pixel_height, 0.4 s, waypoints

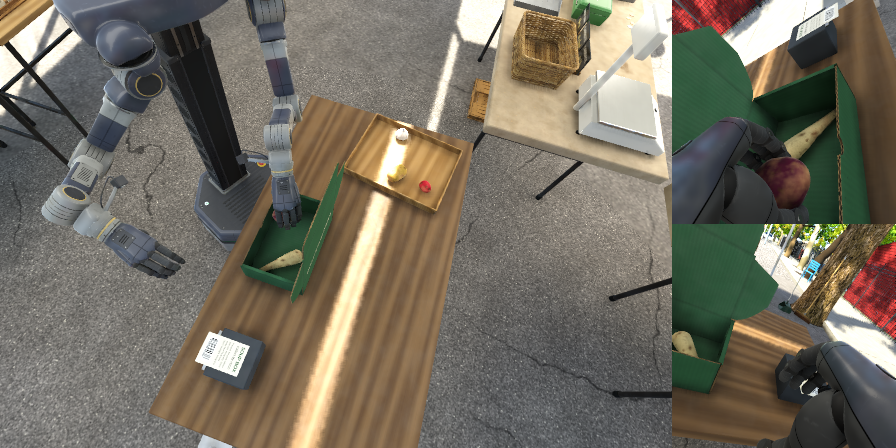R -357 827 303, 39 92 -2, 77 -33 -55, 62, tips 15 8 125, 21 86 126, 4 85 125, -12 86 122, -27 88 109. L -94 912 470, 2 99 -11, -17 11 98, 46, tips 16 -16 124, 21 -75 125, 4 -79 125, -12 -77 121, -27 -75 109. Base. Camera 1015, 6 90 44, 100 -7 0

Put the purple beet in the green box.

R169255188t500500500i500500500m500500500r500500500l500500500 L281229042499500500485t500487498i499506498m500506499r500503500l500500500
